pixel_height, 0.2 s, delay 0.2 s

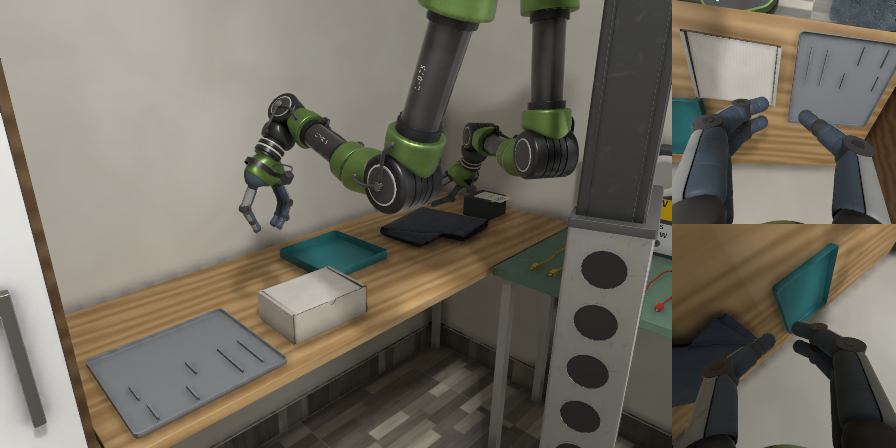R 270 462 1430, -71 69 13, -67 -60 -43, 18, tips 0 -18 146, 12 17 147, -12 17 147. L -164 375 1031, -4 100 -3, -75 -5 -66, 33, tips 0 25 145, 12 -25 146, -12 -25 146. Base. Camera 653, -1 35 94, 100 3 0

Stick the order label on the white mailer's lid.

R459186204493543514499t500500500i500500500m500500500 L266222279500500500501t500500500i500501500m500501500 B500500500
